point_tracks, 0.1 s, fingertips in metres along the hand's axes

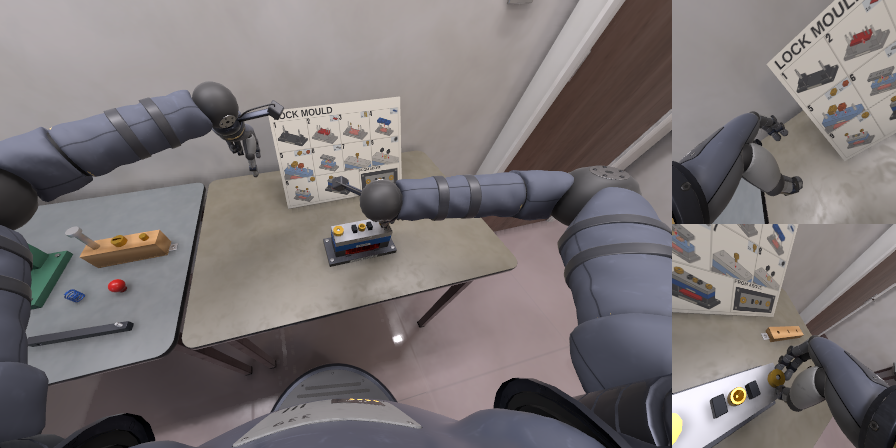R 137 -7 597, 6 57 82, 57 -69 44, 13, tips 10 32 123, 25 62 125, 6 57 123, -10 43 56, -22 42 51. L -223 -168 615, 0 63 78, 24 75 -61, 67, tips 15 -6 124, 24 -88 125, 7 -88 125, -10 -40 66, -22 -39 60. Camera 562, 0 -63 -77
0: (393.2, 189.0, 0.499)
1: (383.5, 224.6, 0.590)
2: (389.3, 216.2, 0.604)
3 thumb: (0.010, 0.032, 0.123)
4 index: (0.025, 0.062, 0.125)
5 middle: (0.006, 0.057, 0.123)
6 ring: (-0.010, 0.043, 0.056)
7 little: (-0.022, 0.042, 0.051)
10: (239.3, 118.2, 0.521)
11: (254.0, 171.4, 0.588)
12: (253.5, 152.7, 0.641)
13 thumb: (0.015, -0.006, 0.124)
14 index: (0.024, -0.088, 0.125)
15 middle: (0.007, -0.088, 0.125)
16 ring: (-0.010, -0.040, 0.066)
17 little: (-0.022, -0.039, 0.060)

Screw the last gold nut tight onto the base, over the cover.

0: (390.8, 188.0, 0.499)
1: (382.4, 222.2, 0.593)
2: (386.0, 217.0, 0.602)
3 thumb: (0.022, 0.047, 0.118)
4 index: (0.022, 0.051, 0.121)
5 middle: (0.006, 0.054, 0.122)
7 little: (-0.022, 0.042, 0.050)
10: (238.7, 118.6, 0.522)
11: (253.5, 171.7, 0.589)
12: (253.0, 153.0, 0.642)
17 little: (-0.021, -0.039, 0.060)
